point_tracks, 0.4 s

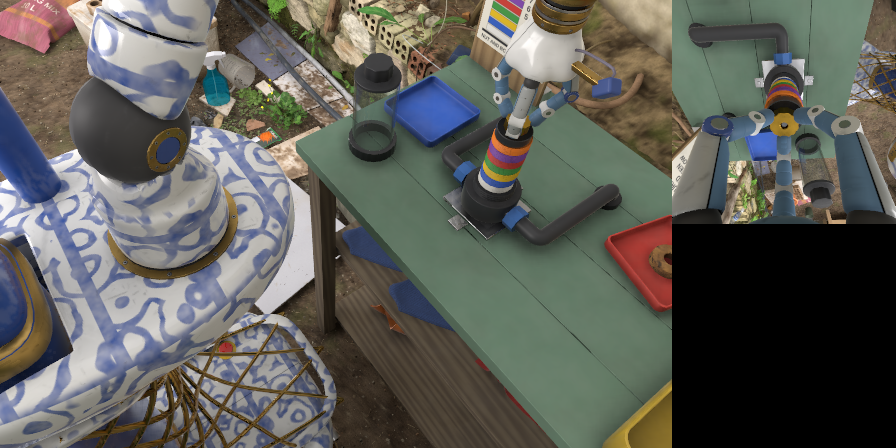R 247 -143 718, -1 58 82, -100 3 -3, 26, tips 0 -21 145, 19 10 146, -18 10 146. Base. Camera 1499, 0 -57 -82
0: (548.2, 40.5, 0.620)
1: (535.6, 116.5, 0.719)
2: (501.5, 117.4, 0.717)
3: (0.000, -0.021, 0.145)
4: (0.019, 0.010, 0.146)
5: (-0.018, 0.010, 0.146)
base: (0.000, 0.000, 0.000)

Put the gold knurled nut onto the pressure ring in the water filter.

0: (547.7, 39.9, 0.620)
1: (537.1, 115.7, 0.719)
2: (499.0, 116.9, 0.717)
3: (0.000, -0.025, 0.146)
4: (0.022, 0.011, 0.146)
5: (-0.021, 0.012, 0.146)
